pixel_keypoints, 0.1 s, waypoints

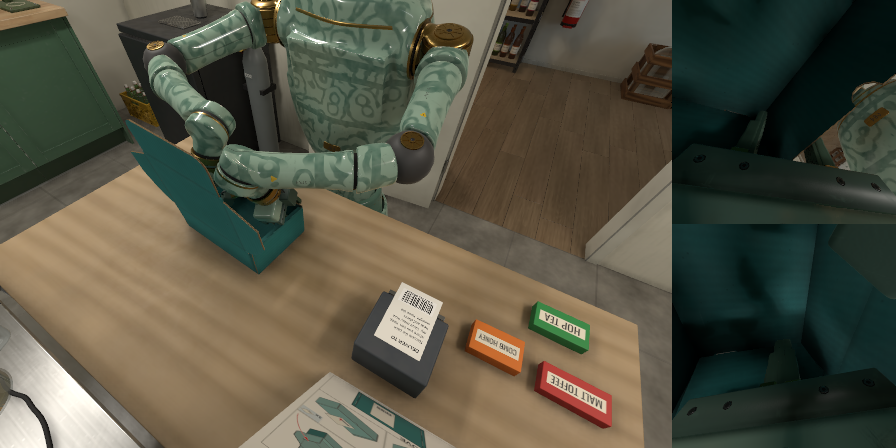R -306 -33 715, -30 76 57, -32 49 -81, 0. L -99 -29 712, 31 30 90, 12 -95 28, 47. Base. Camera 550, 2 -67 -74

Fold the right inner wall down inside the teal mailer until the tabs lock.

R373415511372477512364484504 L433459515461465510458502518 B500500500
